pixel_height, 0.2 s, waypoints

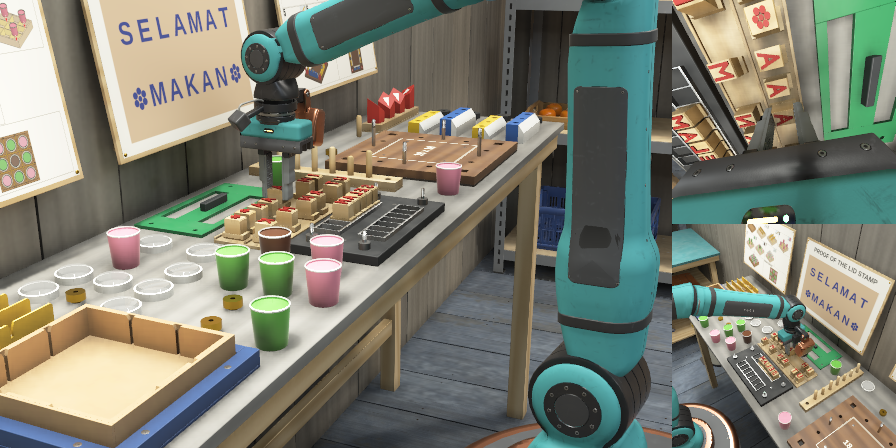R -102 409 1419, -1 100 0, -90 -1 43, 27. Camera 455, 0 31 95, 100 1 0

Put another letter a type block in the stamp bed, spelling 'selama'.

R294169091500501500491
